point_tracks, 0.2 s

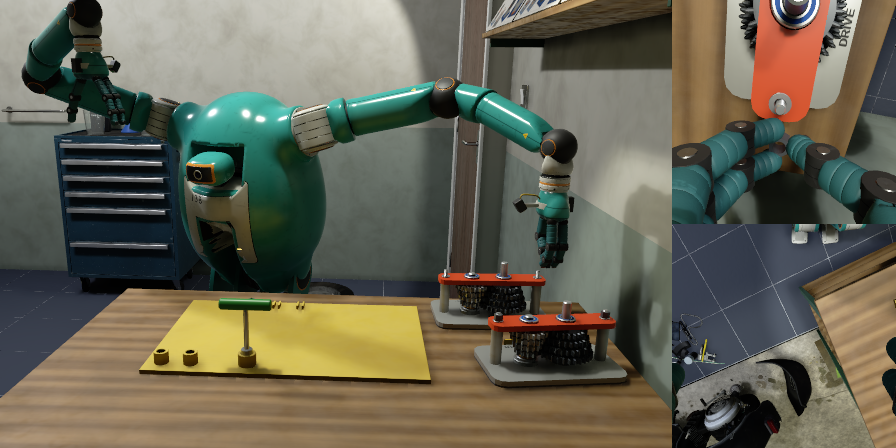R -563 -249 1406, -1 97 24, 90 11 -43, 126, tips 0 -75 146, 12 74 147, -12 74 147. L 442 73 1262, -1 97 24, -7 -24 97, 1, tips 0 10 145, 12 -8 147, -12 -8 147. Base. Camera 507, 1 -97 -24
0: (88.7, 63.1, 1.377)
1: (71.2, 115.3, 1.437)
2: (116.8, 117.6, 1.375)
3: (0.000, -0.075, 0.146)
4: (0.012, 0.074, 0.147)
5: (-0.012, 0.074, 0.147)
10: (551.8, 201.9, 1.234)
11: (544.2, 256.6, 1.272)
12: (548.4, 259.6, 1.252)
13: (0.000, 0.010, 0.145)
14: (0.012, -0.008, 0.147)
15: (-0.012, -0.008, 0.147)
base: (0.000, 0.000, 0.000)

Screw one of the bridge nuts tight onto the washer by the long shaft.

0: (88.7, 63.1, 1.377)
1: (71.2, 115.2, 1.437)
2: (116.8, 117.5, 1.375)
10: (550.6, 202.1, 1.234)
11: (543.2, 256.9, 1.272)
12: (547.1, 259.7, 1.252)
13: (0.000, 0.003, 0.143)
14: (0.012, -0.003, 0.145)
15: (-0.012, -0.003, 0.145)
